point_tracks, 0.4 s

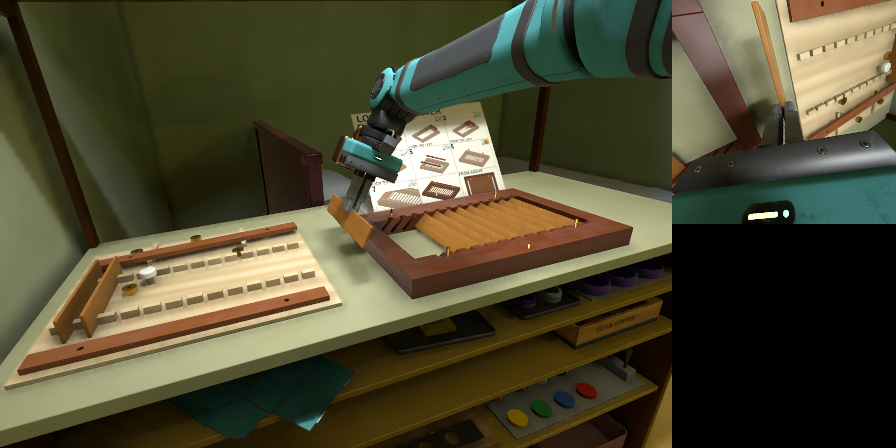R 31 -34 700, -37 90 21, -88 -26 -40, 5. Base. Camera 346, -7 -93 -37
0: (374.5, 148.3, 0.675)
1: (356.0, 207.6, 0.705)
2: (345.2, 204.0, 0.695)
base: (0.000, 0.000, 0.000)

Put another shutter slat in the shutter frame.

0: (437.7, 147.4, 0.707)
1: (409.7, 201.4, 0.730)
2: (402.6, 197.3, 0.721)
